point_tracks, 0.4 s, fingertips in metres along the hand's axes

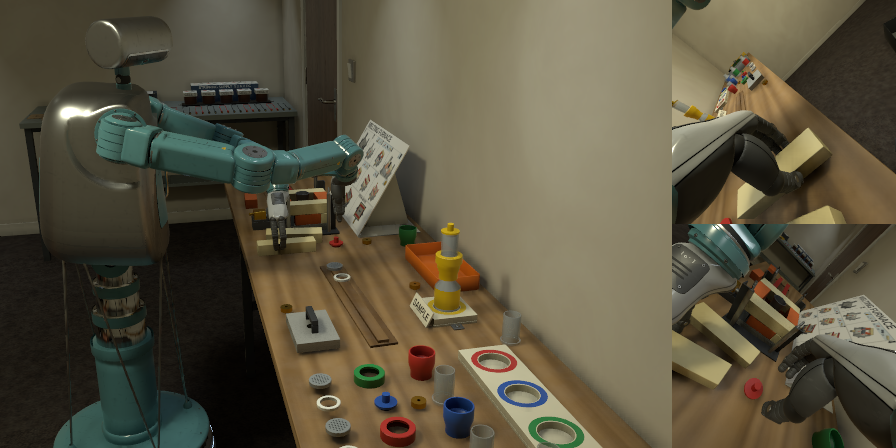R 8 -29 1924, 1 95 32, -4 -32 95, 49, tips 15 15 125, 21 78 126, 4 79 125. L -162 50 1920, 1 95 33, -22 -31 92, 35, tips 16 -23 124, 22 -72 125, 4 -73 125. Base. Camera 699, -1 -95 -32
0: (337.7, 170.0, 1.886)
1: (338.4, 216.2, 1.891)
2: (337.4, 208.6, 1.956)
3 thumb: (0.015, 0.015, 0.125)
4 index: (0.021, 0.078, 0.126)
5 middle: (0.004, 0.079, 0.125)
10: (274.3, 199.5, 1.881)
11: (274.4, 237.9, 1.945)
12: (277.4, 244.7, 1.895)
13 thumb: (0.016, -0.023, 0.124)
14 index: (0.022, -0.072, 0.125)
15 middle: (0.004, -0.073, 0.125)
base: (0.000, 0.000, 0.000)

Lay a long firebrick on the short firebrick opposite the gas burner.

0: (337.7, 170.0, 1.886)
1: (338.4, 216.3, 1.891)
2: (337.4, 208.7, 1.956)
10: (274.2, 190.2, 1.872)
11: (274.5, 230.1, 1.929)
12: (276.8, 234.8, 1.893)
13 thumb: (0.018, -0.046, 0.118)
14 index: (0.020, -0.056, 0.121)
15 middle: (0.004, -0.064, 0.123)
